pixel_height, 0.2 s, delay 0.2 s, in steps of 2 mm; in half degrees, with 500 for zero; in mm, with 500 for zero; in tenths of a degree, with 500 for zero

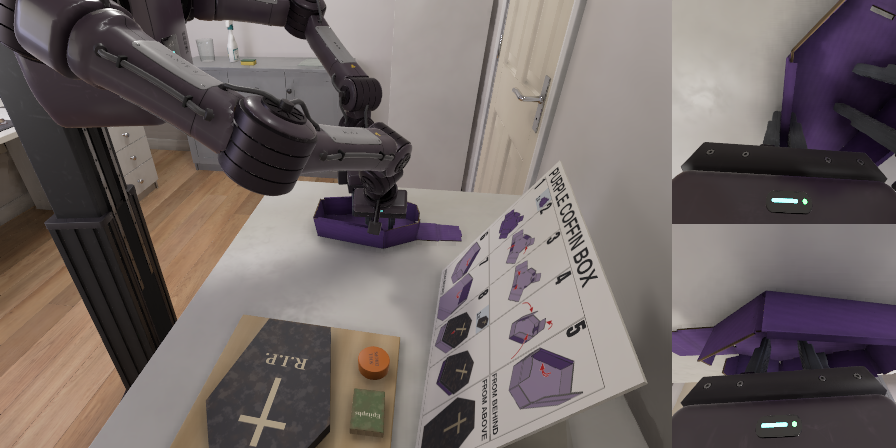R 96 502 785, 8 87 48, -99 1 13, 38. L 42 505 864, 0 100 -2, 6 -2 -100, 9. Base. Camera 1320, -1 54 84, 100 2 0

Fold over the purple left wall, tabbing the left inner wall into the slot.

R379220414499500500501 L355210405502500501499 B500500500
